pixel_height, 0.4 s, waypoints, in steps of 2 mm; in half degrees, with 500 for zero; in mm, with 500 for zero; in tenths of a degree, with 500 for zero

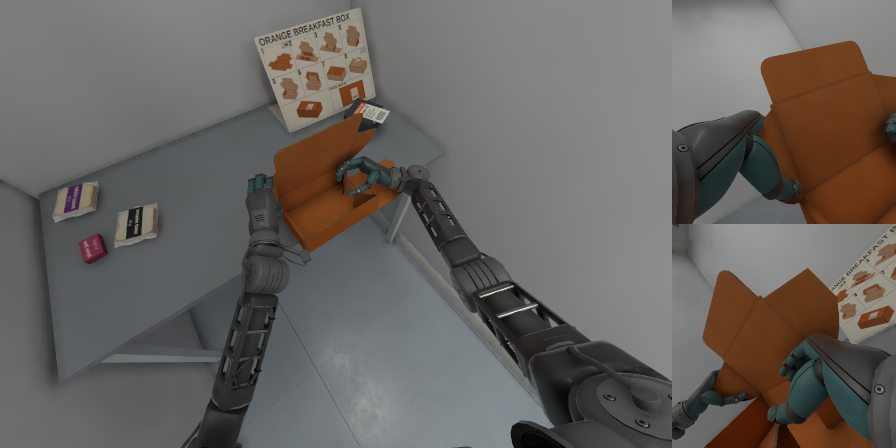R 27 540 447, -82 8 -56, -55 -38 74, 46, tips 14 12 125, 21 74 126, 4 73 125, -12 67 123. L -158 494 370, -6 56 82, 19 82 -55, 51, tips 17 -13 124, 21 -79 125, 4 -80 125, -12 -80 121. Base. Camera 1435, 0 87 50, 100 0 0

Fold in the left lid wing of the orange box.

R344184443498499500504t498498500i500500500m500501500r499497500 L275185467502495506499t496499500i500499500m500500500 B500500500
